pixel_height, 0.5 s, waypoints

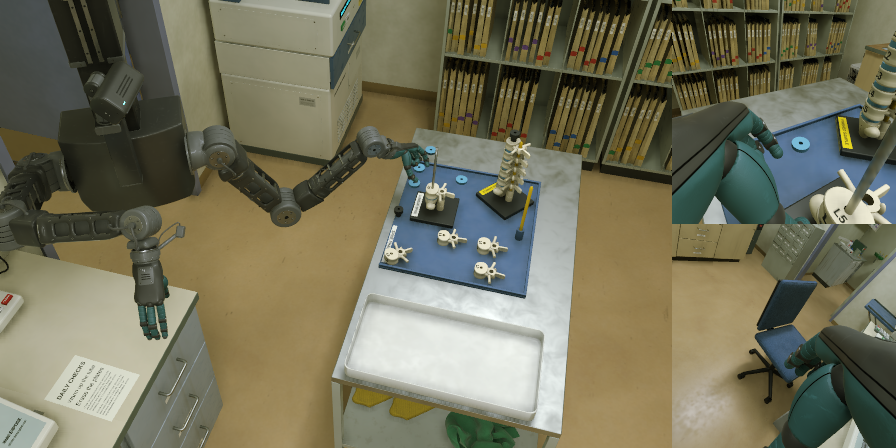R -424 1278 939, 3 100 -2, 9 -3 -100, 96, tips 15 -12 123, 21 106 124, 4 106 125, -13 107 122. L 242 1476 1631, 52 80 -31, -52 1 -86, 44, tips 15 -6 122, 15 -87 122, 6 -44 74, -10 -40 66. Base. Camera 1604, -1 72 69, 100 2 0

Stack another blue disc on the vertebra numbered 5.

R163313326t500500500 L444168084509523514483t501487486i501512485m500500498r500500499 B500500500
